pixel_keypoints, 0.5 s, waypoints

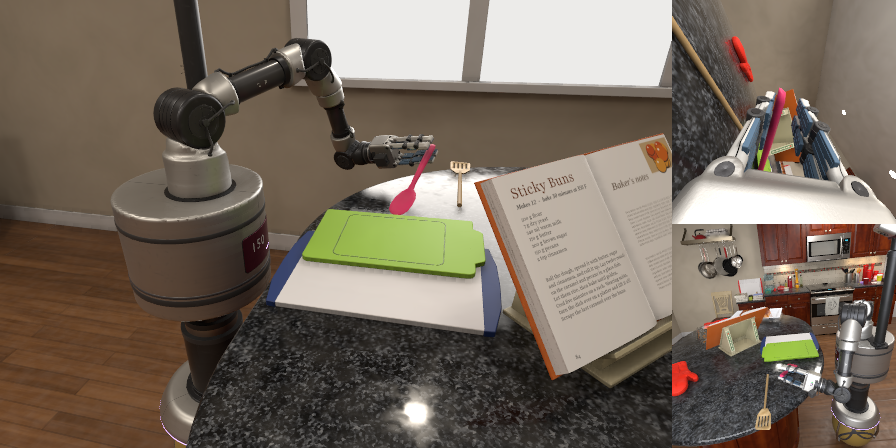R 243 -201 1260, 80 5 -60, -41 -70 -59, 33. Camera 503, -1 -89 -45

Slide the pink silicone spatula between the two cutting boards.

R548389500588412514587389510
